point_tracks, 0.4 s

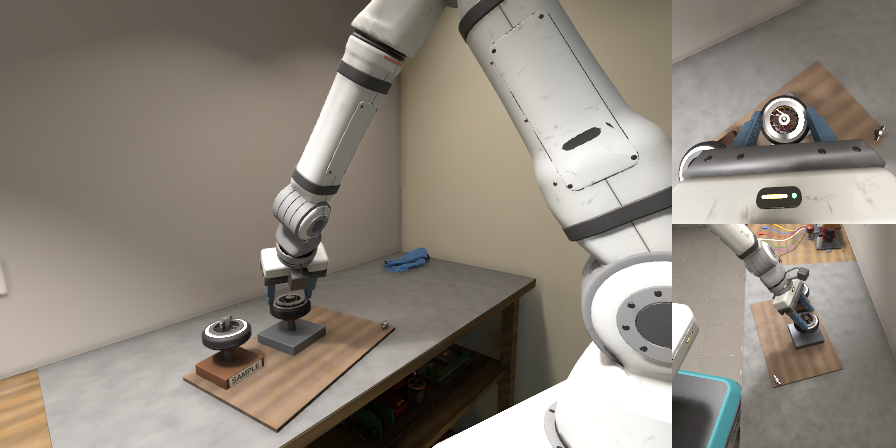R -90 137 715, -17 70 69, 94 -10 34, 63. Camera 362, -4 -98 -18
0: (294.5, 253.6, 0.632)
1: (267.2, 296.9, 0.701)
2: (309.1, 289.8, 0.729)

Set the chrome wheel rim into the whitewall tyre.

0: (294.1, 249.9, 0.631)
1: (266.9, 293.7, 0.700)
2: (308.9, 286.7, 0.728)
